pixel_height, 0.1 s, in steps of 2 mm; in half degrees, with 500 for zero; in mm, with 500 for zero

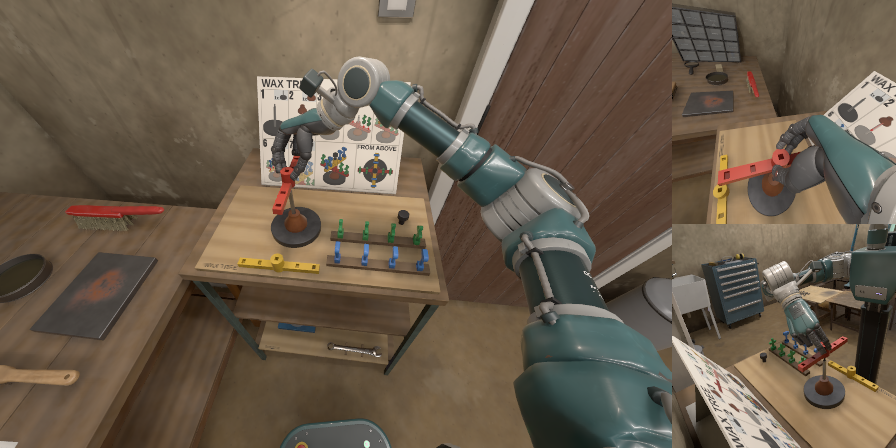R -100 320 431, -30 89 -34, -76 0 65, 21, tips 15 30 124, 24 66 125, 6 65 125, -10 43 56, -22 42 51. Camera 1376, 0 75 66, 100 0 0

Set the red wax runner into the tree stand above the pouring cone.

R287172526503500498486t501514496i499493498m500492497r500499500l500500500
